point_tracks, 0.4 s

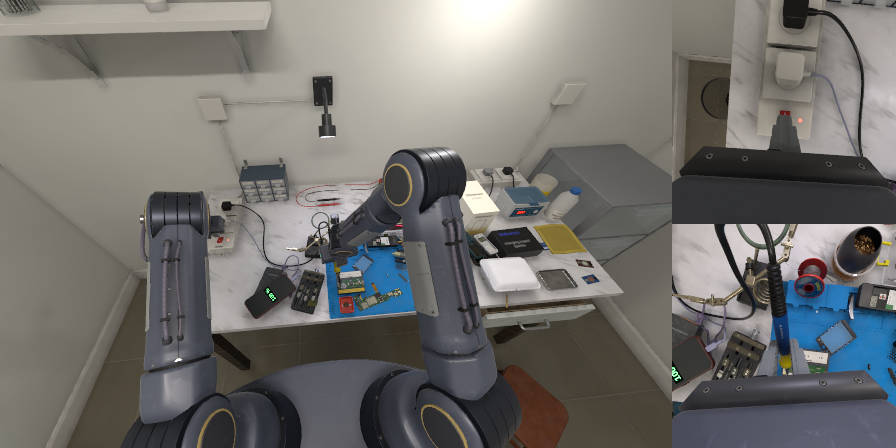R -2 114 854, -10 34 93, 96 -22 18, 16. L -444 37 938, -7 35 93, 99 -6 10, 0. Base. Head -6 50. Camera 827, 0 -64 -77
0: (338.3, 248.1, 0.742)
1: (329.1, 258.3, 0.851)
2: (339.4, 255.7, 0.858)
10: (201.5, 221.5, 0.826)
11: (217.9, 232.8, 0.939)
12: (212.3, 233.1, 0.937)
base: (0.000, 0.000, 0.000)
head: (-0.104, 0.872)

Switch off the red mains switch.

0: (338.3, 248.2, 0.743)
1: (331.4, 257.7, 0.853)
2: (337.1, 256.2, 0.857)
10: (201.6, 221.4, 0.826)
11: (217.9, 232.7, 0.939)
12: (212.3, 233.1, 0.937)
head: (-0.106, 0.870)
